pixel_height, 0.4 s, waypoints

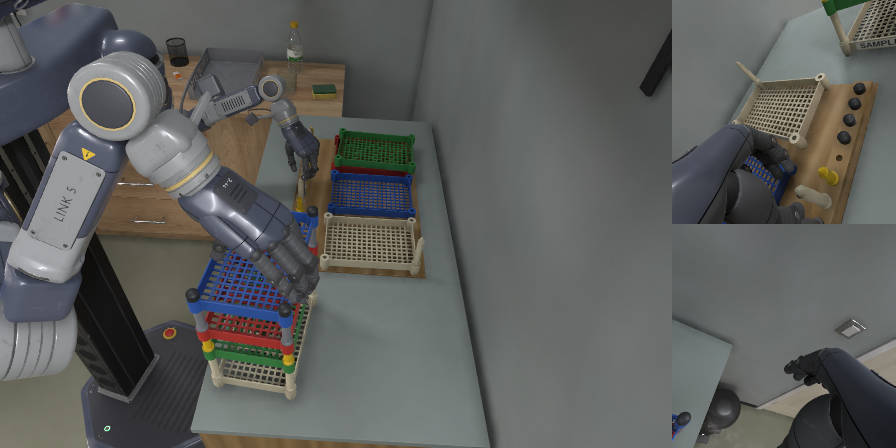R -71 420 348, 0 100 0, 95 0 -30, 96, tips 15 -12 123, 21 106 124, 4 106 125, -13 107 122, -28 104 102. L -70 810 1013, 0 100 0, -73 0 68, 32, tips 15 -23 125, 24 -70 125, 6 -70 125, -10 -40 66, -21 -39 60. Base. Camera 945, 3 71 71, 100 -4 0

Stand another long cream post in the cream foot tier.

R261263525500500500500 L299173126500500500490t500494500i500504500m500505500r500500500l500500500 B500500500
